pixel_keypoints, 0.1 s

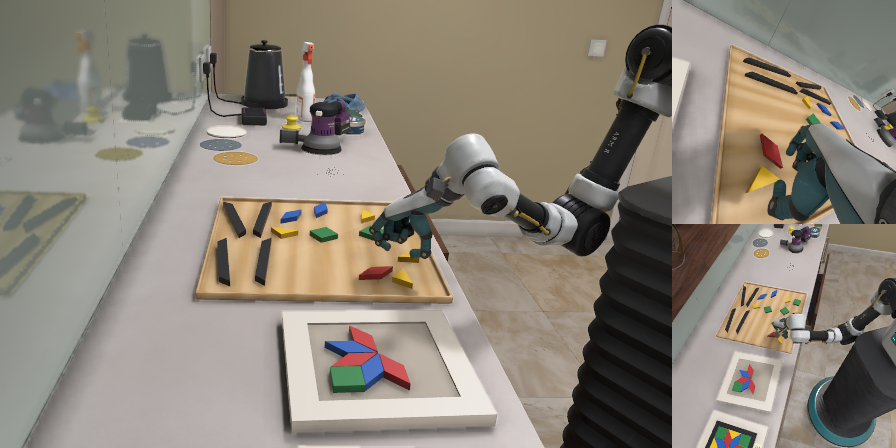R 117 57 1173, -5 93 37, -86 -22 46, 23, tips 17 21 106, 17 74 107, 6 44 74, -10 40 66, -22 39 59. Base. Camera 548, 6 -92 -38

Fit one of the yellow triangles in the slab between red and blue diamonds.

R577448538582542535560531541t500500500i500500500m500500500r500500500l500500500 B500500500
